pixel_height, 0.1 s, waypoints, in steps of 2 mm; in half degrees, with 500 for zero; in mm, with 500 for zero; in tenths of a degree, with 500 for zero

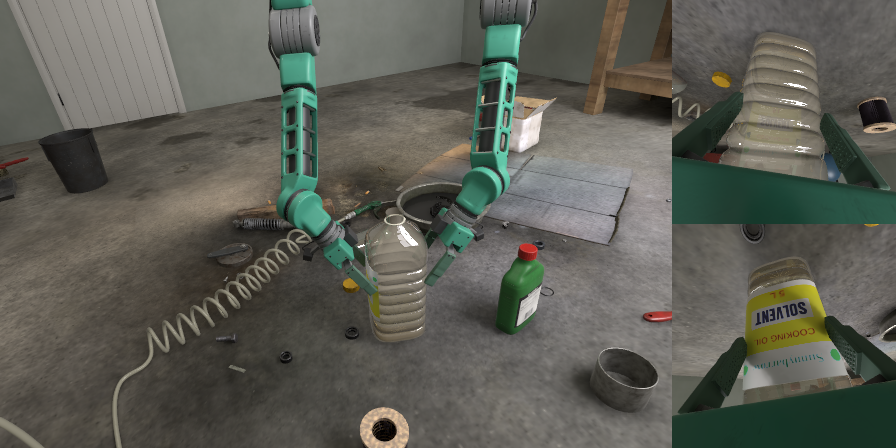R 20 596 764, 56 83 2, -7 2 100, 104. L 159 598 778, -56 82 -10, 7 -8 -99, 104. Base. Camera 772, -5 51 86, 100 9 0

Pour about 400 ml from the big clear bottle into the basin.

R370264101500501496495 L418258100502503503500 B500500500
